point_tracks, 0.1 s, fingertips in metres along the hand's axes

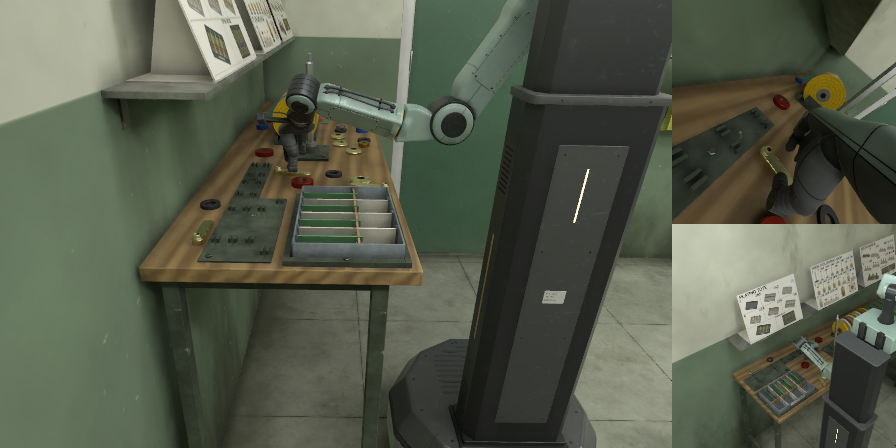R -126 -158 1239, -3 86 51, -21 -51 84, 24, tips 22 27 129, 22 86 131, 8 52 89, -14 48 80. Base. Camera 407, 2 -90 -43
0: (288.1, 122.9, 1.178)
1: (290.0, 168.7, 1.221)
2: (288.1, 162.3, 1.258)
3 thumb: (0.022, 0.027, 0.129)
4 index: (0.022, 0.086, 0.131)
5 middle: (0.008, 0.052, 0.089)
6 ring: (-0.014, 0.048, 0.080)
base: (0.000, 0.000, 0.000)

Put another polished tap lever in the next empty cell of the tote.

0: (290.3, 123.1, 1.179)
1: (292.9, 168.6, 1.224)
2: (285.9, 162.8, 1.255)
3 thumb: (0.022, 0.026, 0.129)
